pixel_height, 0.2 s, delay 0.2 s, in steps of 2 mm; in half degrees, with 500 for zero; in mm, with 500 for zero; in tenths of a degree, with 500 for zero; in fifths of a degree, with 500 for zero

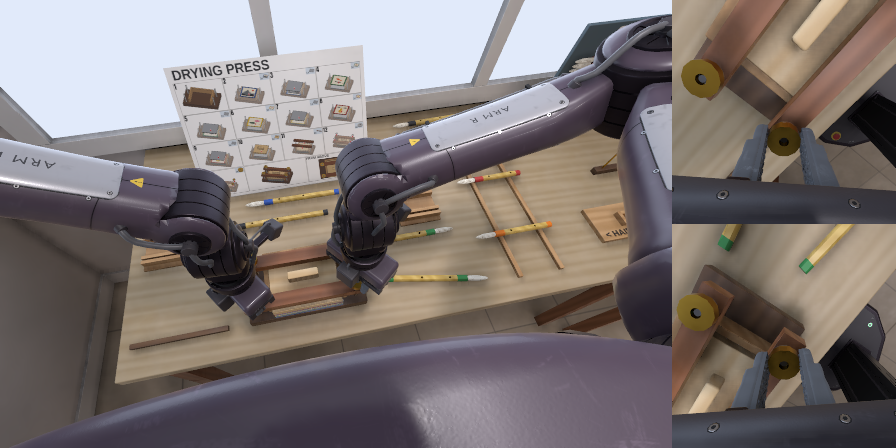R 40 577 221, 0 100 0, 77 0 -64, 27. L -152 578 183, -1 100 0, 73 0 -69, 29. Base. Head -12 59. Camera 1456, 0 86 51, 100 0 0

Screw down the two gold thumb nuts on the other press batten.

R356280439500601500510 L251300438500600500510 B500500500 E501499
